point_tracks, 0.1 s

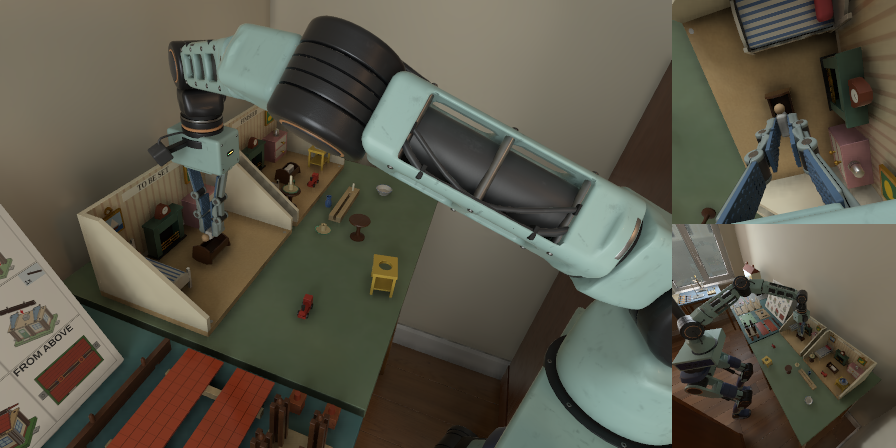R -226 -3 787, -9 81 58, -93 -28 24, 13. Base. Camera 557, 10 -81 -58
0: (205.2, 162.4, 0.718)
1: (218.5, 223.8, 0.783)
2: (202.9, 218.8, 0.791)
base: (0.000, 0.000, 0.000)

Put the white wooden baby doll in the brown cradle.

0: (205.2, 163.0, 0.718)
1: (217.5, 224.0, 0.784)
2: (203.8, 219.6, 0.791)
